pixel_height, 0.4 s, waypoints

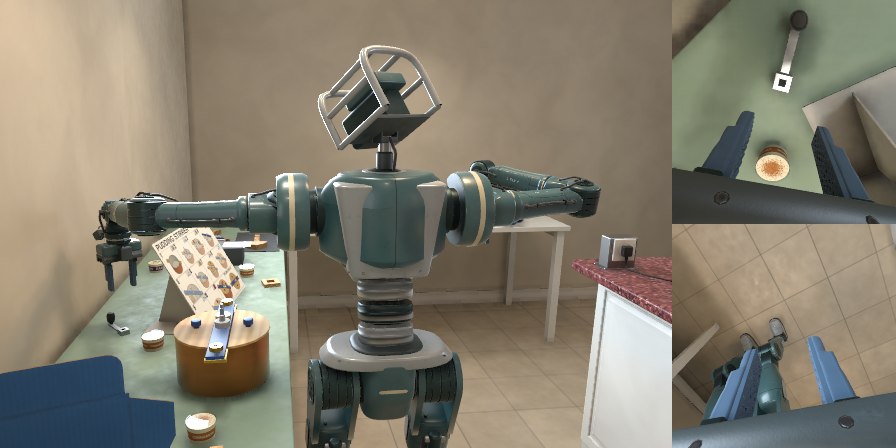R 435 403 1611, 0 100 0, 99 0 -15, 43. L -598 502 1459, 0 100 -1, 70 0 71, 53. Base. Camera 654, 0 22 98, 100 -1 0

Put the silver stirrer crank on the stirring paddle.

R477238250 L123303093500500500500 B500500500
